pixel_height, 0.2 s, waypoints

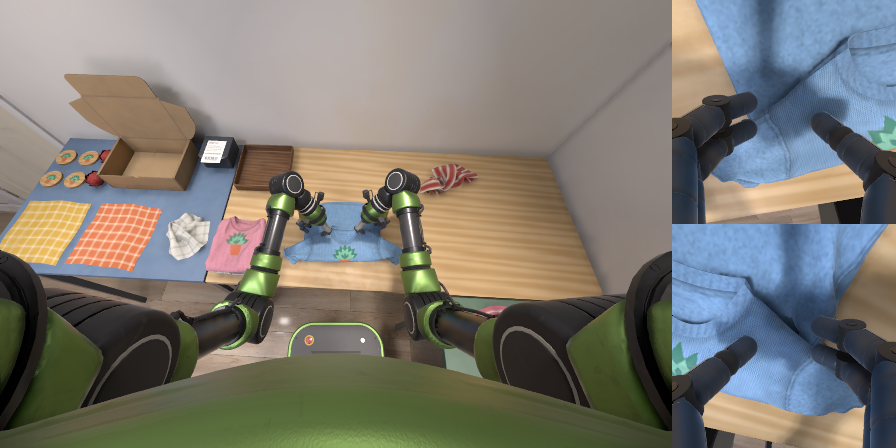R 121 798 387, 0 100 0, 91 0 40, 40, tips 0 -29 145, 12 28 147, -12 28 146. L -72 798 379, 0 100 0, 91 0 -40, 40, tips 0 29 146, 12 -28 147, -12 -28 147. Base. Head 0 63. Camera 852, 0 89 45, 100 0 0

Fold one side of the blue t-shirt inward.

R367229040500500500501t500500500i500500500m500500500 L315232040500500500501t500500500i500499500m500500500 B500500500
